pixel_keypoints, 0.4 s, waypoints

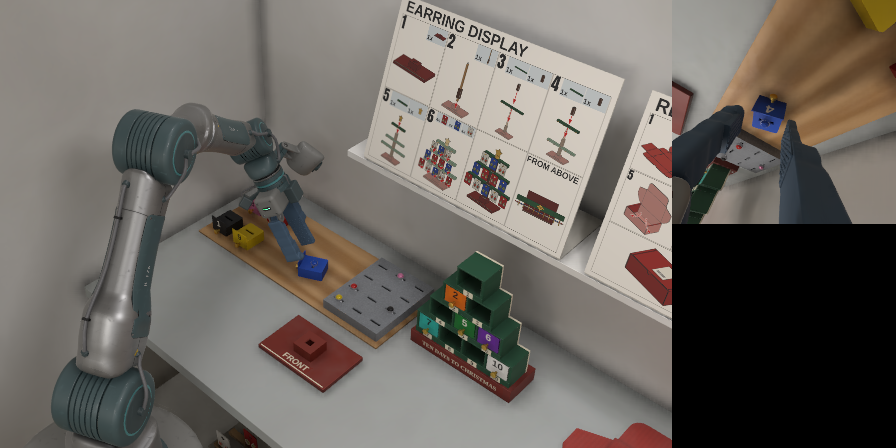R -64 34 1908, 43 79 44, 30 -59 75, 50. Base. Camera 1277, 0 -78 -62

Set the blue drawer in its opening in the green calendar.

R443479513464562512475532512 B500500500
